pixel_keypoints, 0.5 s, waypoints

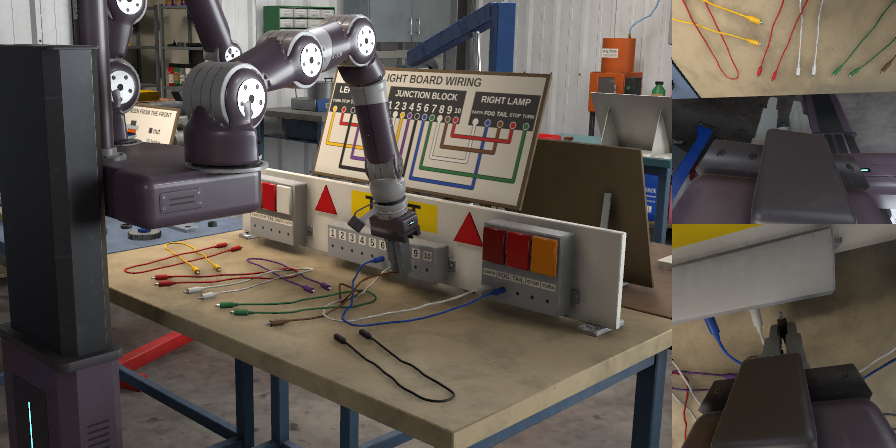R 135 89 1806, 18 91 37, 68 16 -72, 11. L -269 -131 1833, -16 98 12, 48 18 -86, 21. Base. Camera 530, 0 -98 -21

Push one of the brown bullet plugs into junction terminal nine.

R561480507567558504573561509 L380321500375408500368404500 B500500500
